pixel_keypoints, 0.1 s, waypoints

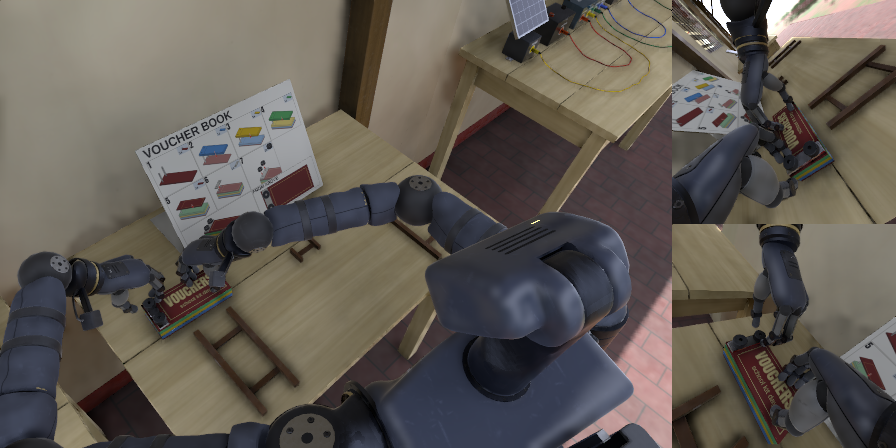R -279 124 992, -14 68 72, -94 -32 11, 36, tips 13 21 123, 21 72 125, 4 72 124, -12 75 122, -27 77 109. L -380 153 946, -6 60 80, -75 50 -44, 29, tips 15 -25 124, 24 -71 126, 6 -68 125, -10 -40 66, -22 -39 60. Base. Camera 928, 10 -63 -77

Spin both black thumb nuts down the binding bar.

R364542521378601520357590520t502501501i500500500m500500501r500500500l500500500 L310606471316661475335640472t500500501i500503500m500500500r500500500l500500500 B500500500
